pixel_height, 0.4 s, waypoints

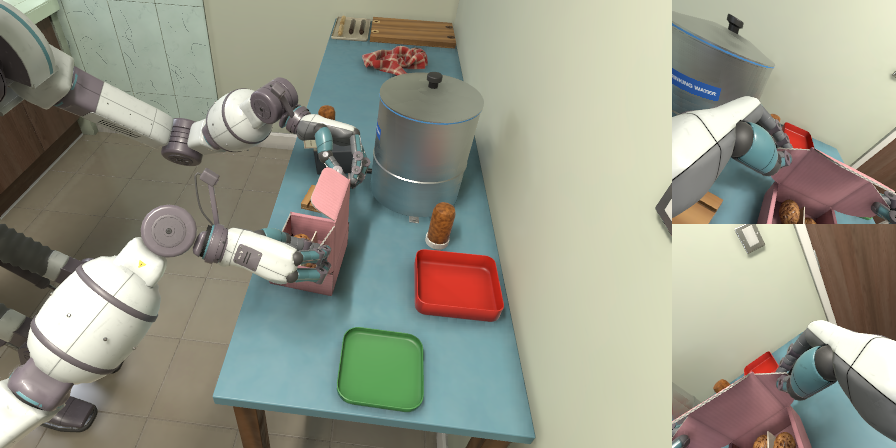R -11 596 568, 67 50 56, 66 -5 -75, 0, tips 21 49 153, 30 66 154, 6 68 154. L 47 593 784, 24 50 -83, -97 6 -25, 0, tips 22 -50 152, 31 -66 154, 6 -70 154. Base. Camera 759, 2 68 73, 100 -4 0

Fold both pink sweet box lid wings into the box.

R312245161499533501500t503525490i499484493m500490495 L345178166499491499500t503476490i498517492m501508496 B500500500
